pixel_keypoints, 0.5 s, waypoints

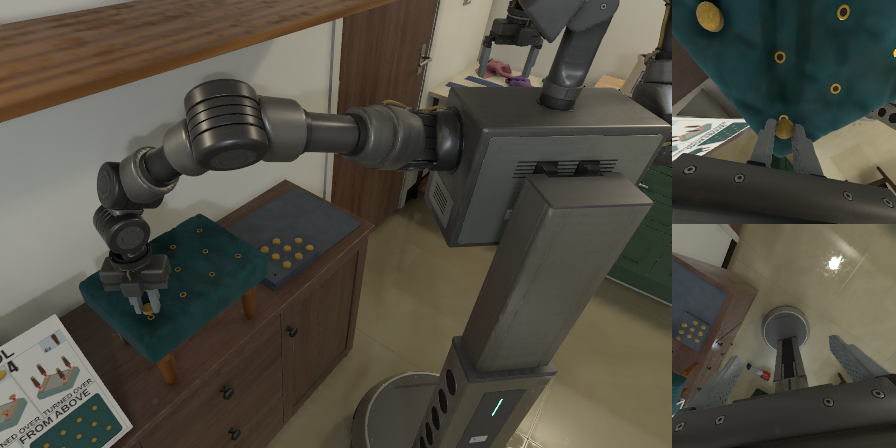R 425 -385 1115, -6 77 64, 99 -4 14, 110. L -377 164 882, -6 77 64, 99 -3 13, 22. Base. Camera 970, 6 -77 -64

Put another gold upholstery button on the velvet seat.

R681197500 L299564510318626508308627511 B500500500
